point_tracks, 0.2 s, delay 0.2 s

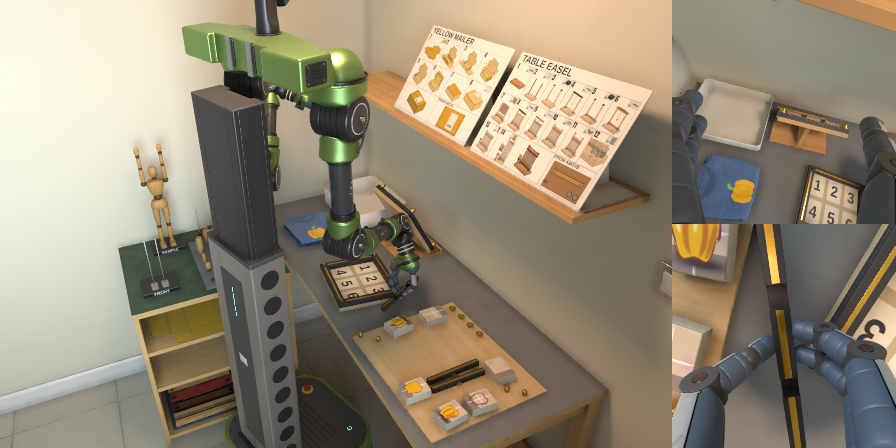R 226 232 1956, -14 90 41, -75 -37 54, 11, tips 0 -14 145, 12 14 147, -12 14 146. L -30 -426 2107, 76 26 60, 52 32 -80, 126, tips 0 75 145, 12 -74 147, -12 -74 147. Base. Camera 1268, -3 -86 -50
0: (406.7, 259.5, 1.907)
1: (403.5, 291.5, 1.948)
2: (396.3, 287.6, 1.965)
3: (0.000, -0.014, 0.145)
4: (0.012, 0.014, 0.147)
5: (-0.012, 0.014, 0.146)
10: (301.7, 96.9, 2.036)
11: (337.2, 112.7, 2.049)
12: (317.5, 106.7, 2.166)
13: (0.000, 0.075, 0.145)
14: (0.012, -0.074, 0.147)
15: (-0.012, -0.074, 0.147)
base: (0.000, 0.000, 0.000)

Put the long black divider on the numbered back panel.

0: (379.6, 243.0, 2.007)
1: (380.1, 273.9, 2.045)
2: (374.6, 273.5, 2.047)
3: (0.000, -0.003, 0.140)
4: (0.012, 0.003, 0.142)
5: (-0.012, 0.006, 0.143)
10: (301.6, 97.0, 2.036)
11: (337.1, 112.7, 2.049)
12: (317.5, 106.7, 2.166)
